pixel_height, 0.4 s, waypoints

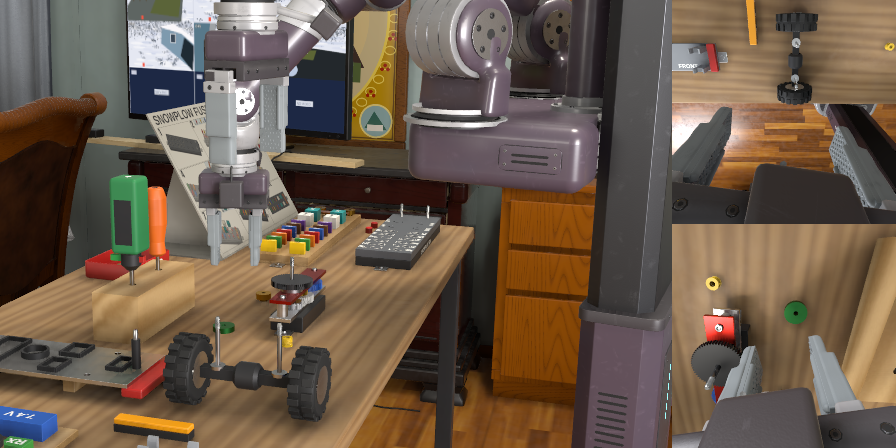R -138 349 1328, 1 100 0, -100 1 1, 45. L -91 147 1022, 1 100 0, 44 0 90, 92. Base. Camera 461, 0 22 98, 100 -2 0

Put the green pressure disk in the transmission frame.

R223293057500500501500 L249145315 B500500500
